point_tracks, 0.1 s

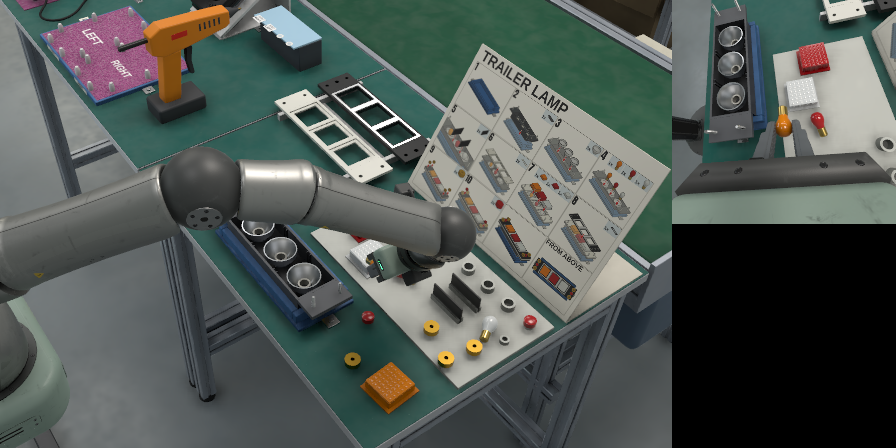R 76 71 1363, -36 25 90, 85 -31 43, 22. Base. Camera 1089, 1 -71 -70
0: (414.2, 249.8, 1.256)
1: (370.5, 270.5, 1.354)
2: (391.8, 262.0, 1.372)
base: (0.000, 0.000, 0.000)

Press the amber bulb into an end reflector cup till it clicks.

0: (390.1, 216.1, 1.264)
1: (355.7, 249.1, 1.360)
2: (366.2, 246.8, 1.369)
